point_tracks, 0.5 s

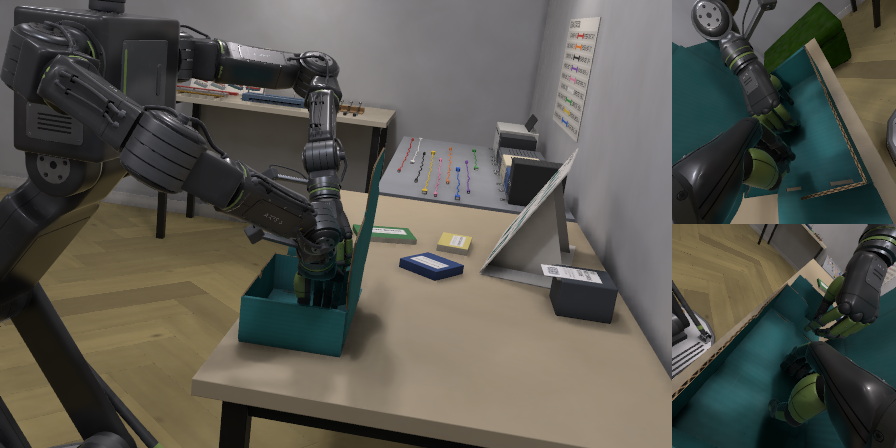R -53 167 1358, -11 96 26, 13 -24 96, 48, tips 16 19 124, 21 82 125, 4 80 125, -12 83 122, -28 85 109. L -30 93 1463, -2 95 32, -15 -32 93, 0, tips 15 -47 119, 24 -52 126, 4 -47 124, -13 -51 122, -27 -53 109. Base. Camera 1293, 11 -96 -26
0: (311.5, 253.1, 1.327)
1: (301.5, 325.8, 1.325)
2: (307.9, 311.7, 1.390)
3: (0.016, 0.019, 0.124)
4: (0.021, 0.082, 0.125)
5: (0.004, 0.080, 0.125)
6: (-0.012, 0.083, 0.122)
7: (-0.028, 0.085, 0.109)
10: (319.9, 211.6, 1.424)
11: (318.5, 270.3, 1.472)
12: (319.9, 274.4, 1.453)
13: (0.015, -0.047, 0.119)
14: (0.024, -0.052, 0.126)
15: (0.004, -0.047, 0.124)
16: (-0.013, -0.051, 0.122)
17: (-0.027, -0.053, 0.109)
base: (0.000, 0.000, 0.000)

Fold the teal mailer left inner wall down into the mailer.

0: (309.5, 259.5, 1.327)
1: (298.7, 333.0, 1.320)
2: (305.7, 317.5, 1.393)
3: (0.015, 0.012, 0.125)
5: (0.004, 0.083, 0.126)
6: (-0.012, 0.083, 0.121)
7: (-0.028, 0.086, 0.109)
10: (323.3, 181.3, 1.431)
11: (317.0, 242.1, 1.472)
12: (317.3, 245.2, 1.452)
13: (0.014, -0.055, 0.115)
14: (0.022, -0.042, 0.123)
15: (0.004, -0.046, 0.123)
16: (-0.013, -0.052, 0.122)
17: (-0.028, -0.054, 0.109)
